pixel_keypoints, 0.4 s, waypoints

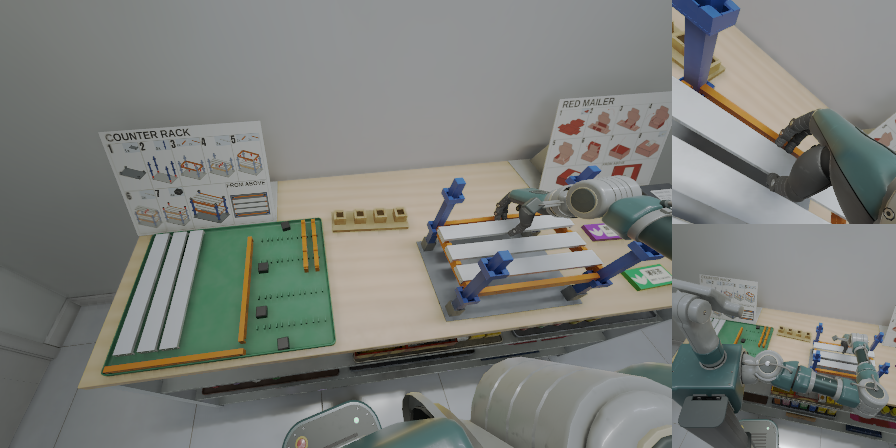R 438 -2 674, 2 63 77, -13 -77 63, 34, tips 15 20 125, 25 70 126, 6 70 125, -10 43 56, -22 42 51. Base. Head -19 52. Camera 1535, 0 -62 -79

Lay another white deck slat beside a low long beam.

R695449510673508516665491502t501516497i498492497m500493498r500500500l500500500 B500500499 E498499
